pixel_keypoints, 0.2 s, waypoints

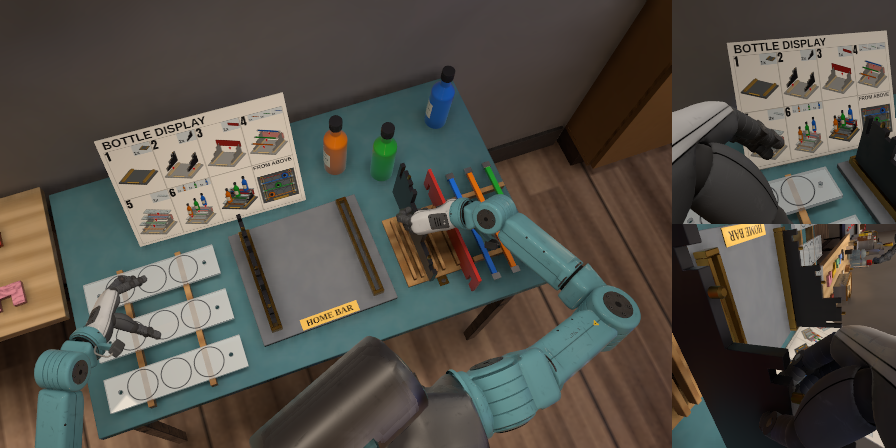R 178 -26 1463, -21 -27 94, -94 32 -12, 5, tips 18 40 122, 23 60 123, 5 59 122. L -371 164 1282, 59 8 80, 36 86 -35, 96, tips 15 12 123, 21 -106 124, 4 -106 125. Base. Camera 1493, 1 -38 -93

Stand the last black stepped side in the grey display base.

R553507495541484495534487496t500515493i499491496m499494497 L258625500t500500500i500500500m500500500 B500500500
